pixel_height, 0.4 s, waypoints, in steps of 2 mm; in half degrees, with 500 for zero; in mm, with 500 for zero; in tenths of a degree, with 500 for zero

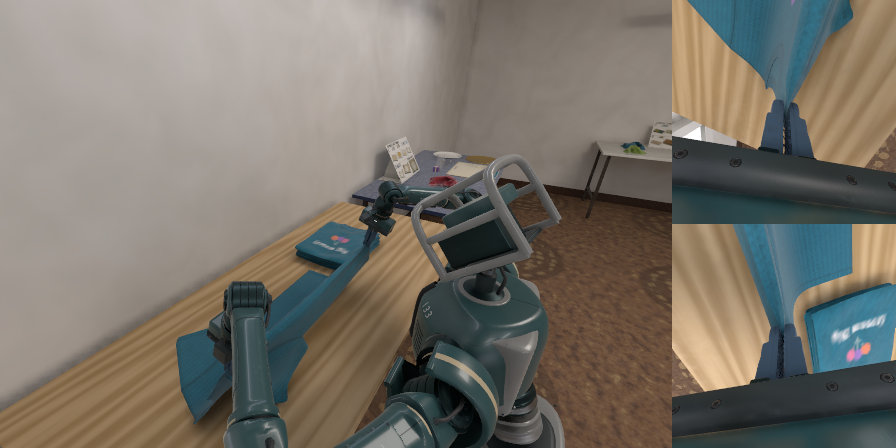R 117 554 1026, -28 95 16, -82 -32 48, 4. L -206 554 487, -28 95 16, 81 32 -48, 4. Base. Camera 1530, 0 43 90, 100 -1 0

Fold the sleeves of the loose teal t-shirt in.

R371228517508500513498 L231349517508500513499 B500500500
